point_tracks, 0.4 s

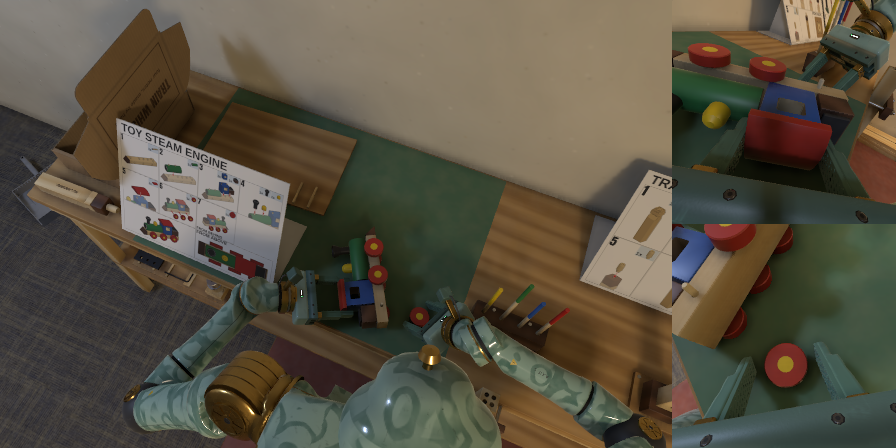R 189 207 1142, -41 -6 91, 75 -59 30, 62. L 21 166 1146, 96 4 28, 10 88 -46, 67. Base. Camera 1131, -1 -46 -89
0: (452.2, 328.4, 1.033)
1: (406.2, 327.0, 1.130)
2: (431.7, 303.2, 1.154)
10: (292.2, 296.5, 1.112)
11: (346.5, 315.2, 1.126)
12: (342.4, 278.5, 1.166)
base: (0.000, 0.000, 0.000)

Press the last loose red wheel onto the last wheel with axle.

0: (452.2, 328.2, 1.034)
1: (412.6, 320.8, 1.137)
2: (425.8, 308.7, 1.149)
10: (292.2, 296.5, 1.112)
11: (346.3, 313.0, 1.128)
12: (342.7, 280.4, 1.163)
